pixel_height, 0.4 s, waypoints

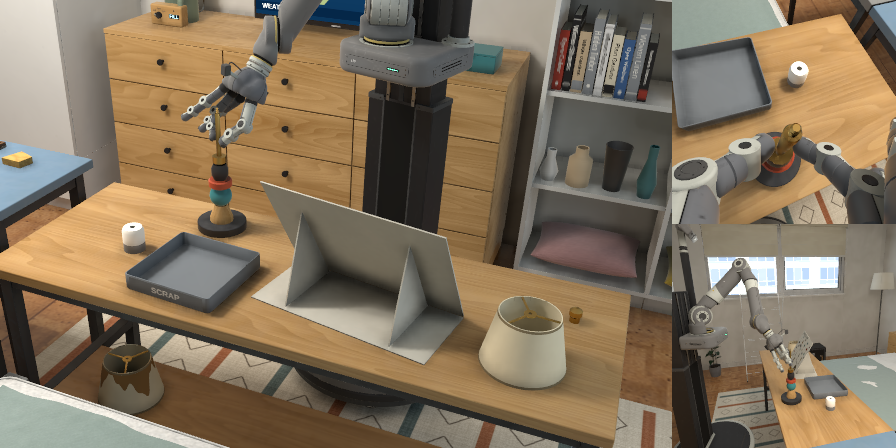R -258 691 1734, -47 79 -39, -70 -6 72, 17, tips 0 -21 175, 30 107 171, 0 19 178, -30 100 174. Base. Camera 940, 1 47 88, 100 -3 0

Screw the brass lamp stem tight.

R219134249502483499507t500496500i500515489m500504500r500524484 B500500500
